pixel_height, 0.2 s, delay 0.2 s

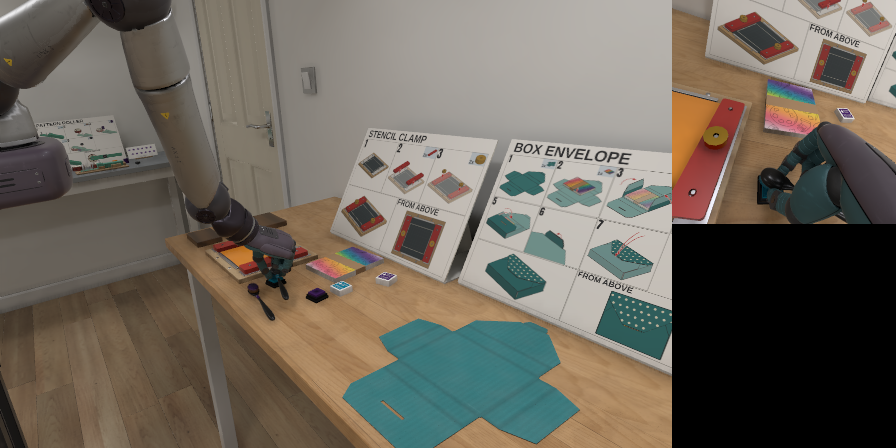R -154 390 874, -9 95 29, 95 -1 32, 6, tips 16 31 124, 16 59 125, 7 45 62, -10 42 56, -22 42 51. Base. Camera 419, -2 32 95, 100 8 0

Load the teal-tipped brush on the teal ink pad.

R276272028513500505494t501514496i502487496m500500500r500500500l501499501 B500500500
